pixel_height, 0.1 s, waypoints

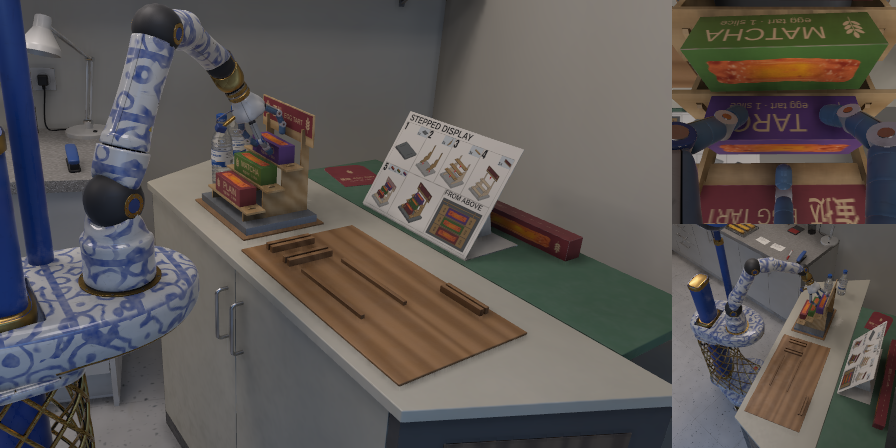R -156 472 1649, 45 84 31, -14 -28 95, 75, tips 0 -46 146, 40 22 147, -40 23 146. Base. Camera 675, 2 39 92, 100 -6 0

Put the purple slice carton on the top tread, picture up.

R267140202499500501500i500500500m500500500 B500500500
